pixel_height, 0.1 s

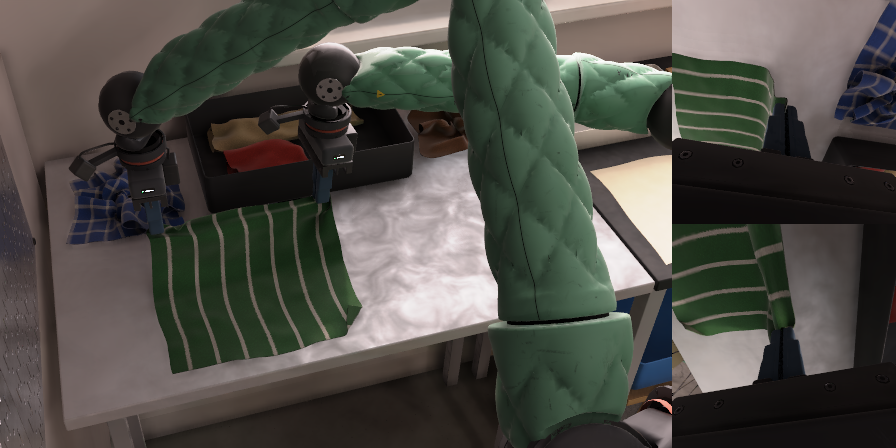R -23 831 1025, -7 100 -2, -35 -1 94, 2. L -267 829 951, 0 100 0, -24 0 97, 2. Camera 943, 0 66 75, 100 0 0

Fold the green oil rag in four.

R324201113501492498501 L157231116500509500499
